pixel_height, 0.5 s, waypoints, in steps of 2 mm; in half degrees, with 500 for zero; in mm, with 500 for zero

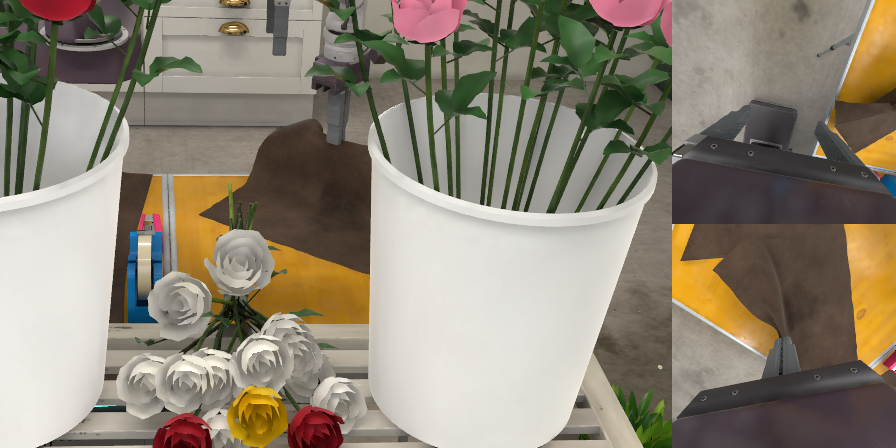R 59 752 1656, 0 100 0, -53 0 -85, 2. L -61 676 1914, 0 100 0, 15 0 -99, 110. Camera 1581, 4 49 87, 100 -8 0

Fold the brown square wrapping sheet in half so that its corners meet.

R333135415500500500501 L275037453
